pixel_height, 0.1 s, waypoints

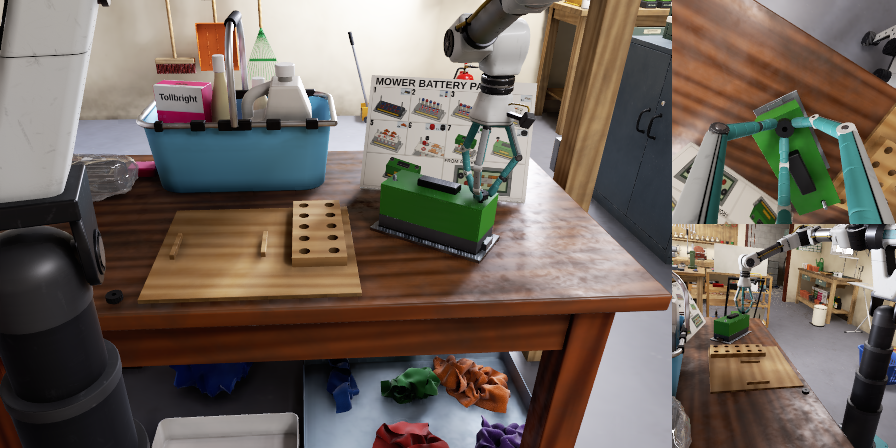R 294 458 988, 0 100 0, -100 0 -2, 24, tips 0 -18 199, 17 9 199, -15 9 199. Base. Camera 596, 0 47 88, 100 0 0

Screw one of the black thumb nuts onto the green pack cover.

R481190138500604500485t501511497i479491492m516490494 B500500500
